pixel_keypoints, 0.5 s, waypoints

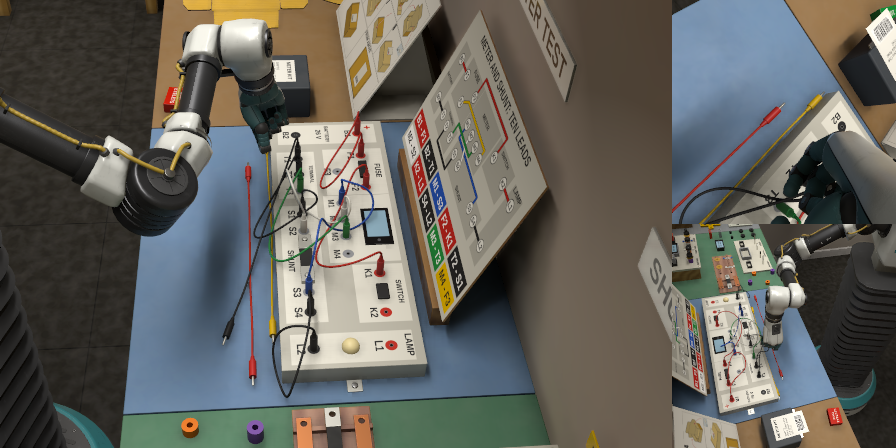R -120 -122 1560, 25 93 28, -16 -25 96, 8, tips 17 30 106, 18 64 108, 7 44 75, -10 40 66, -21 40 59. Base. Camera 1131, 3 -72 -69

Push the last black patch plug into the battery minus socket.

R405346469415455465404452464t500500500i500500500m500500499r500500499l500500500 B500500500
